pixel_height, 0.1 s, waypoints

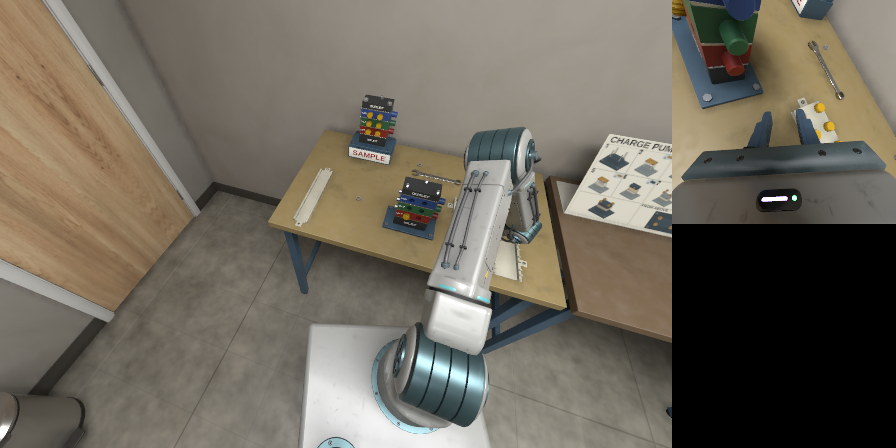R 452 731 579, -28 64 71, 59 -47 65, 34. Base. Camera 808, 0 80 59, 100 0 0

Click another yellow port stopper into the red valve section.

R468201063474528537500 B500500500
